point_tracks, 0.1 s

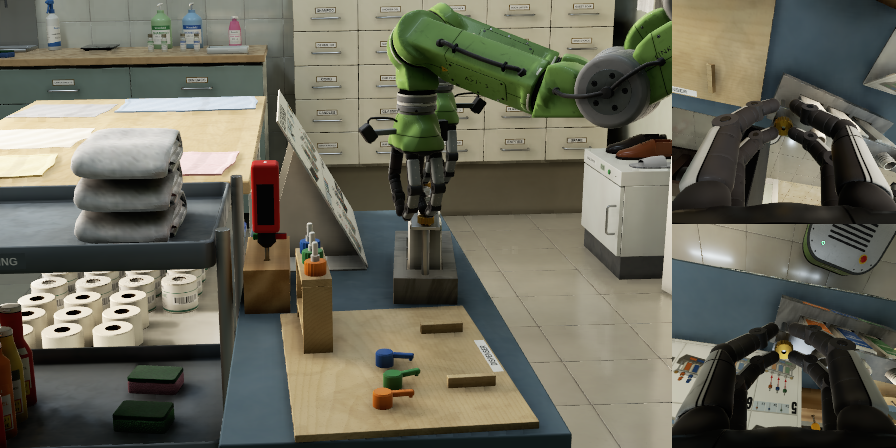R 172 -88 1756, -1 97 26, 24 26 -94, 10, tips 19 -13 146, 18 13 147, -18 12 145, -18 -14 146. L 122 -24 1517, 1 96 27, -30 -25 92, 10, tips 18 13 147, 18 -13 147, -18 -14 145, -18 13 145. Base. Camera 519, -1 -97 -26
0: (434.7, 106.2, 1.725)
1: (429.3, 171.8, 1.770)
2: (434.8, 175.3, 1.742)
3: (0.019, -0.013, 0.146)
4: (0.018, 0.013, 0.147)
5: (-0.018, 0.012, 0.145)
6: (-0.018, -0.014, 0.146)
10: (415.4, 130.1, 1.485)
11: (410.7, 205.1, 1.530)
12: (418.0, 209.7, 1.503)
13: (0.018, 0.013, 0.147)
14: (0.018, -0.013, 0.147)
15: (-0.018, -0.014, 0.145)
16: (-0.018, 0.013, 0.145)
base: (0.000, 0.000, 0.000)

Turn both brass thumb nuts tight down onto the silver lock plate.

0: (434.1, 113.3, 1.729)
1: (430.5, 178.7, 1.774)
2: (436.0, 182.2, 1.745)
4: (0.018, 0.014, 0.147)
5: (-0.018, 0.013, 0.147)
6: (-0.018, -0.013, 0.147)
10: (415.8, 138.7, 1.488)
11: (411.5, 213.6, 1.533)
12: (418.8, 218.2, 1.505)
13: (0.018, 0.014, 0.147)
15: (-0.018, -0.012, 0.148)
16: (-0.018, 0.013, 0.147)
